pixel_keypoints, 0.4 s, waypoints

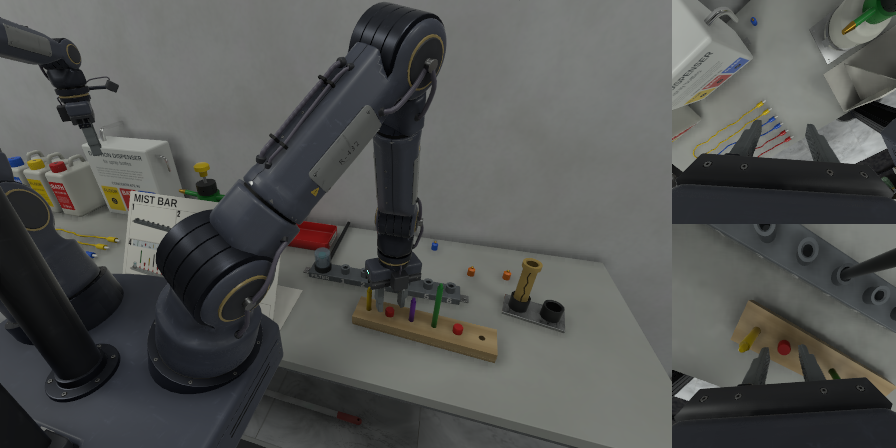R 123 180 759, 3 85 52, 97 -15 20, 41. L -646 -206 901, 3 85 52, 54 42 -73, 63. Base. Camera 613, -3 -85 -52

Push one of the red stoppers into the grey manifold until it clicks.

R556566514540630514565622513 L242315500 B500500500
